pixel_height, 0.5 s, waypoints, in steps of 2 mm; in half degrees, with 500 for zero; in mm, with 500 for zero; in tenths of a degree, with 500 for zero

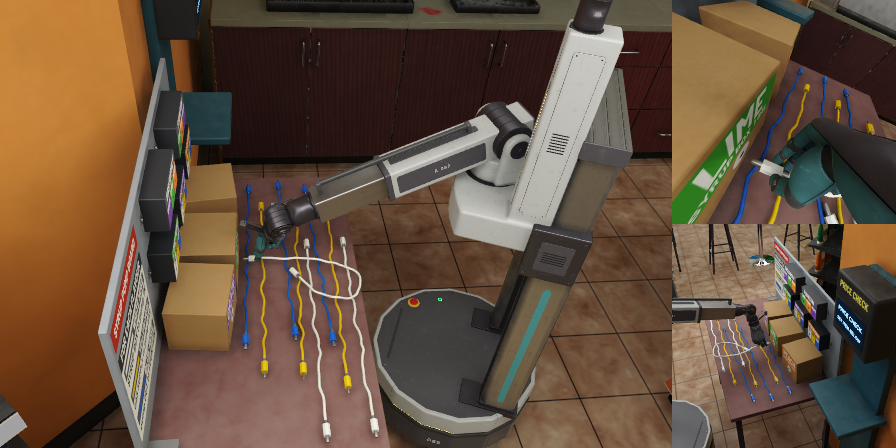R -155 1292 1291, -26 94 -20, -1 21 98, 11, tips 16 34 122, 24 60 122, 6 59 123, -8 29 64, -17 31 56. Base. Camera 2095, 4 66 75, 100 -6 0

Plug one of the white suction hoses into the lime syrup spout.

R249255402500501500489t501512496i498495499m500492497r500500499l501500502
